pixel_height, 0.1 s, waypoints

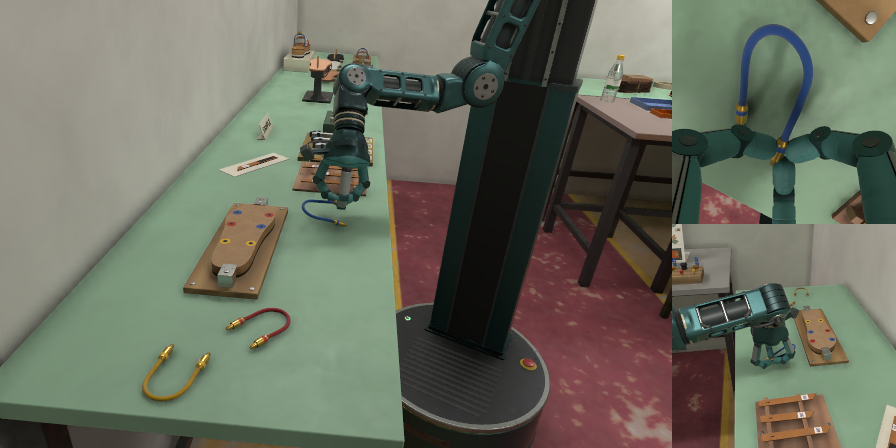R 33 431 909, -6 100 -4, -4 3 100, 8, tips 0 -15 137, 9 5 136, -10 6 136. Base. Camera 458, 3 46 89, 100 -6 0

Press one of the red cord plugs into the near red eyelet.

R338208017501500497492t500509494i493496494m507496494
